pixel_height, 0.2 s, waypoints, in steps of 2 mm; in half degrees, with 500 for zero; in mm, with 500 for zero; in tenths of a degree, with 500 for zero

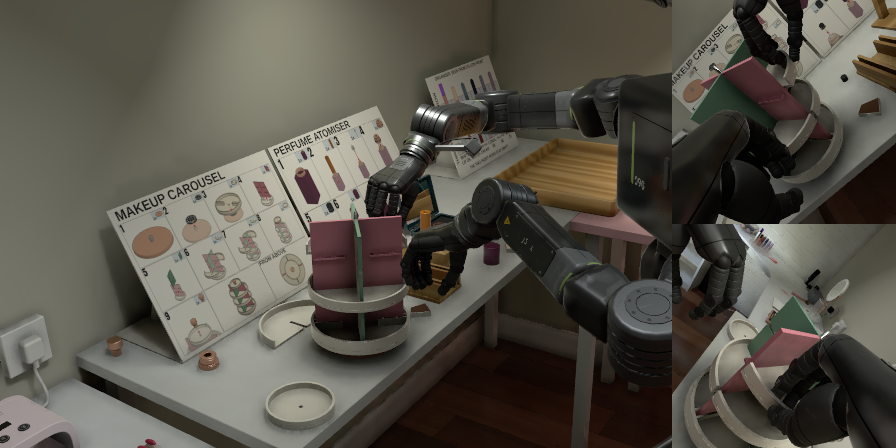R 72 552 1329, -21 96 -20, -60 -29 -75, 1, tips 15 37 124, 21 53 125, 4 52 124, -12 52 122, -28 51 110. L 130 586 1170, -14 98 10, 68 17 -71, 18, tips 15 -30 124, 21 -63 125, 4 -63 125, -12 -63 121, -28 -66 110. Base. Camera 1524, -2 37 93, 100 6 0

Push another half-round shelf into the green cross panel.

R391228487502500497499t498515494i499488495m500497498r500497498l500500500 L433283469500500500501t500501500i500500500m500500500r500500500l500500500 B500500500
